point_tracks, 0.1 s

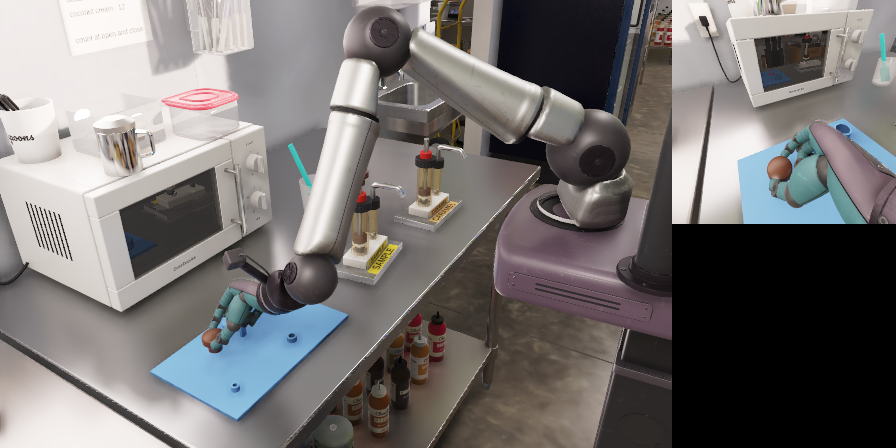R -199 181 949, -59 78 21, -26 -43 86, 20, tips 15 23 124, 15 70 126, 7 44 67, -10 40 60, -21 39 54. Base. Camera 660, -3 -89 -46
0: (255.5, 277.4, 0.923)
1: (216.0, 339.7, 0.932)
2: (214.0, 325.4, 0.966)
3: (0.015, 0.023, 0.124)
4: (0.015, 0.070, 0.126)
5: (0.007, 0.044, 0.067)
6: (-0.010, 0.040, 0.060)
7: (-0.021, 0.039, 0.054)
base: (0.000, 0.000, 0.000)

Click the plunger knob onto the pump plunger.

0: (255.2, 276.1, 0.921)
1: (215.2, 335.8, 0.936)
2: (214.0, 326.8, 0.957)
3: (0.015, 0.030, 0.123)
4: (0.015, 0.063, 0.124)
5: (0.007, 0.044, 0.064)
6: (-0.010, 0.040, 0.058)
7: (-0.021, 0.040, 0.052)
